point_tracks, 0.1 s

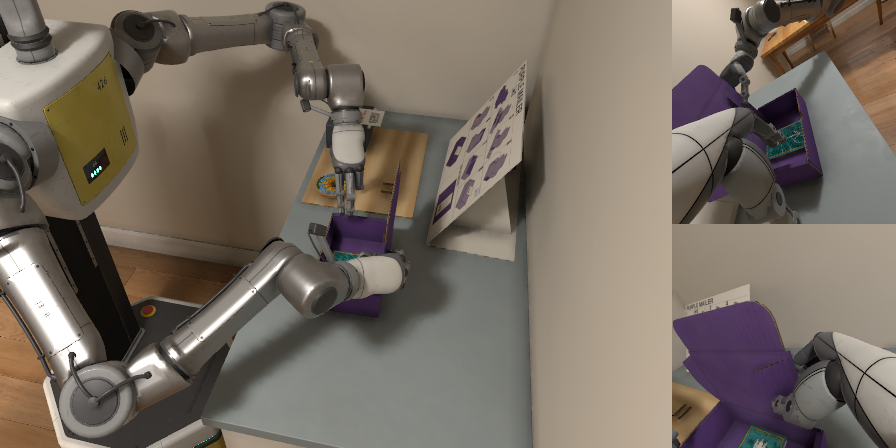R 89 65 1053, 10 -8 99, 99 1 -10, 3, tips 17 42 133, 25 62 135, 6 61 134, -11 58 131. L 15 -69 1228, 1 75 66, -10 -66 75, 104, tips 9 10 133, 25 -109 136, 7 -113 135, -11 -44 72. Base. Camera 1689, -1 -74 -68
0: (381.1, 268.2, 0.934)
1: (376.3, 257.5, 1.054)
2: (388.6, 257.8, 1.052)
3: (0.017, 0.042, 0.133)
4: (0.025, 0.062, 0.135)
5: (0.006, 0.061, 0.134)
6: (-0.011, 0.058, 0.131)
10: (341.7, 145.1, 1.149)
11: (338.9, 174.6, 1.275)
12: (344.8, 209.5, 1.182)
13: (0.009, 0.010, 0.133)
14: (0.025, -0.109, 0.136)
15: (0.007, -0.113, 0.135)
16: (-0.011, -0.044, 0.072)
base: (0.000, 0.000, 0.000)

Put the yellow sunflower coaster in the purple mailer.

0: (379.6, 268.4, 0.935)
1: (375.8, 257.8, 1.055)
2: (386.5, 258.1, 1.053)
3: (0.017, 0.046, 0.132)
4: (0.025, 0.059, 0.134)
5: (0.006, 0.059, 0.133)
6: (-0.011, 0.057, 0.131)
10: (339.0, 137.3, 1.173)
11: (332.3, 167.4, 1.298)
12: (347.0, 200.0, 1.208)
13: (0.008, 0.010, 0.133)
14: (0.025, -0.113, 0.135)
